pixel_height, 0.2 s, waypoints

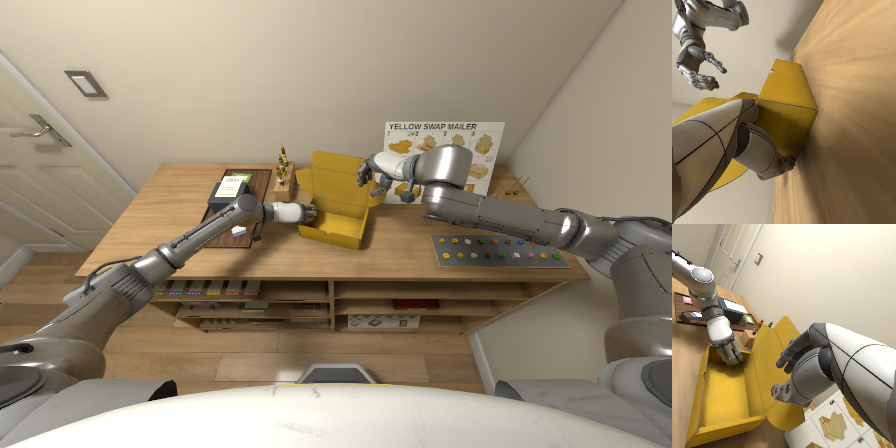R 93 435 472, -22 94 24, -62 -33 71, 26, tips 15 30 134, 25 72 136, 7 72 136, -11 72 131. L -105 643 544, 41 67 62, -91 32 25, 11, tips 16 -37 134, 24 -63 135, 8 -66 135, -11 -72 133. Base. Head 0 52. Camera 666, 0 79 62, 100 0 0

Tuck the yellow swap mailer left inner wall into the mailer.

R365181245497520499500t500500500r500500500 L308215014503499500499t500500500i500501500m500501500r500500500 B500500500
